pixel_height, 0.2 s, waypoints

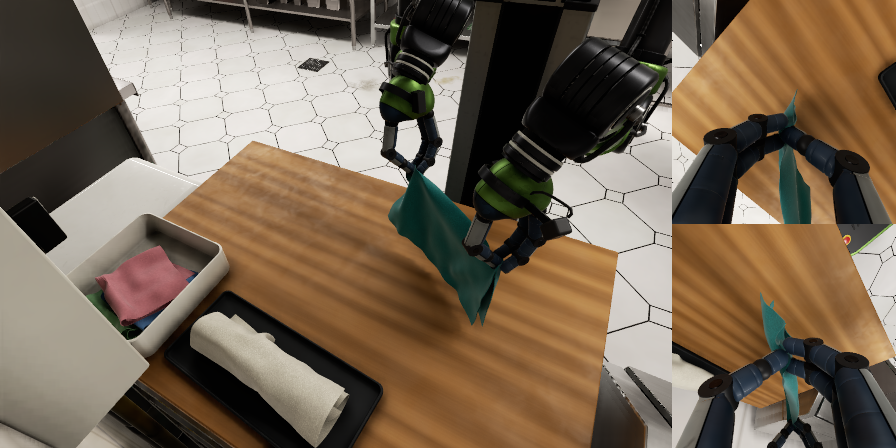R 100 439 543, 11 95 -31, 92 2 39, 0, tips 0 -5 141, 12 7 143, -12 7 144. L 189 439 337, 5 99 -11, -98 2 -21, 0, tips 0 5 141, 12 -5 144, -12 -6 144. Base. Camera 600, -5 72 69, 100 7 0

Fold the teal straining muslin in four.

R414163161495517485500t500515491i500487494m500487494 L474258162499517494500t500483490i500513494m500515493 B500500500
